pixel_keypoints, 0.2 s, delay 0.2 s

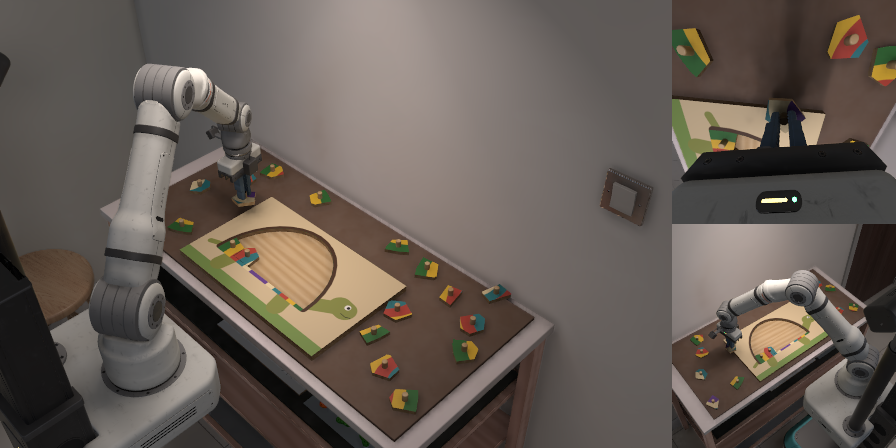R -231 -79 1967, 3 77 64, 57 -54 61, 11. Base. Camera 2068, -3 -77 -64

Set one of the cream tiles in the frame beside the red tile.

R406412477408473482416470474 B500500500
